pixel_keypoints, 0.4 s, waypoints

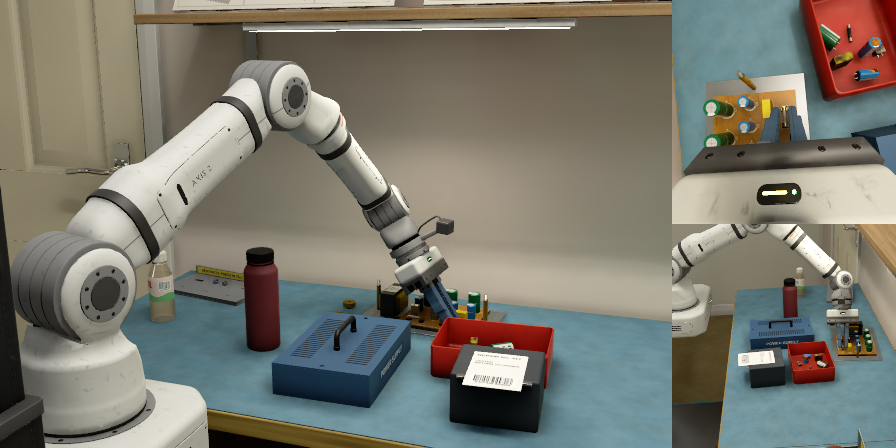R 201 165 1465, 50 86 -4, -46 23 -86, 12. Base. Camera 546, -2 -97 -24

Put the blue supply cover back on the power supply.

R577543499614625499608634499
